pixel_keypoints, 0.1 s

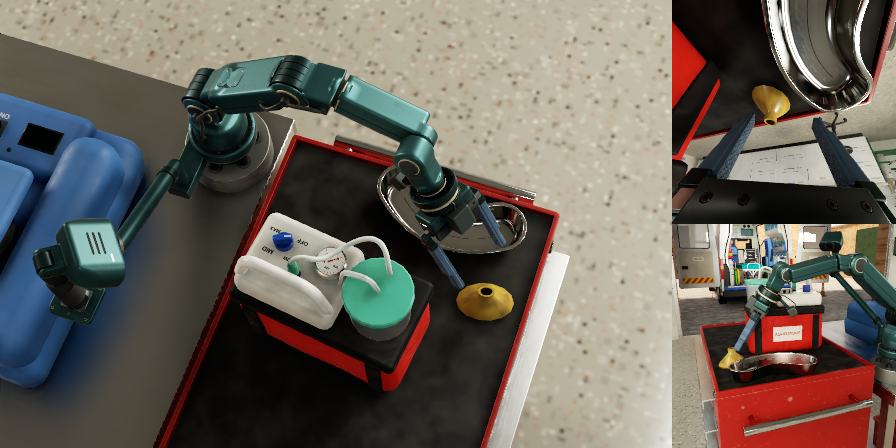R 212 54 1604, 46 63 63, 71 -69 18, 80. Camera 1589, -8 -39 -92

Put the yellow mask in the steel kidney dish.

R605485499610599497657535499
